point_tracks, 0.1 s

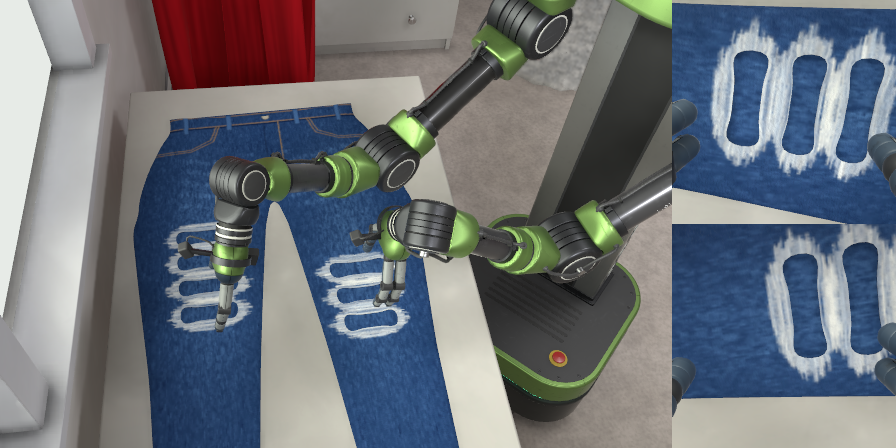R -207 123 1271, -26 61 75, -10 -79 60, 111, tips 0 -64 146, 12 64 146, -12 64 146. L 73 89 1305, -25 63 74, -21 -78 59, 103, tips 0 61 145, 12 -59 146, -12 -59 146. Camera 1197, 2 -61 -79
0: (229.4, 253.1, 1.181)
1: (219.3, 323.9, 1.231)
2: (219.0, 261.6, 1.310)
3: (0.000, -0.064, 0.146)
4: (0.012, 0.064, 0.146)
5: (-0.012, 0.064, 0.146)
10: (395.8, 231.0, 1.216)
11: (367.2, 244.7, 1.341)
12: (383.5, 299.9, 1.268)
13: (0.000, 0.061, 0.145)
14: (0.012, -0.059, 0.146)
15: (-0.012, -0.059, 0.146)

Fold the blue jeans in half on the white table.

0: (216.3, 260.5, 1.209)
1: (213.0, 329.5, 1.262)
2: (213.0, 268.2, 1.341)
3: (0.000, -0.064, 0.145)
10: (383.3, 239.6, 1.244)
11: (361.9, 251.8, 1.372)
12: (377.5, 306.3, 1.300)
13: (0.000, 0.061, 0.146)
14: (0.012, -0.060, 0.146)
15: (-0.012, -0.060, 0.146)
